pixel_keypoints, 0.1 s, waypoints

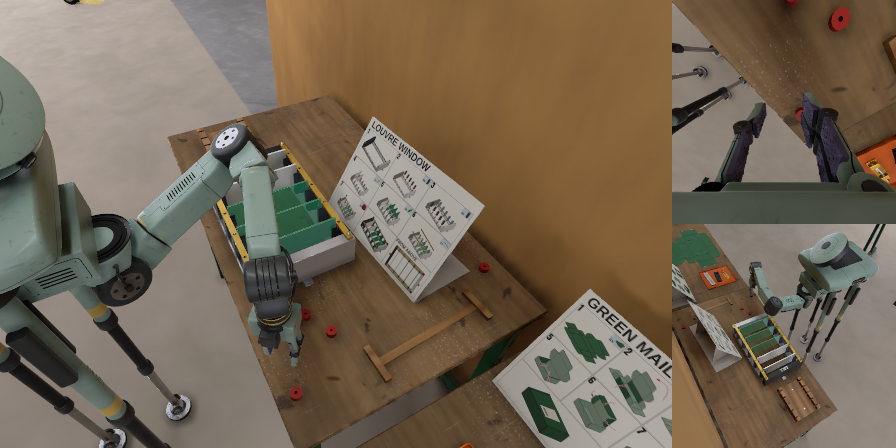R -110 255 822, -1 68 73, 98 15 -13, 46. Base. Camera 871, 0 -69 -72

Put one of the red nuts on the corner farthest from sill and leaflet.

R449679478440715482470728477 B500499500
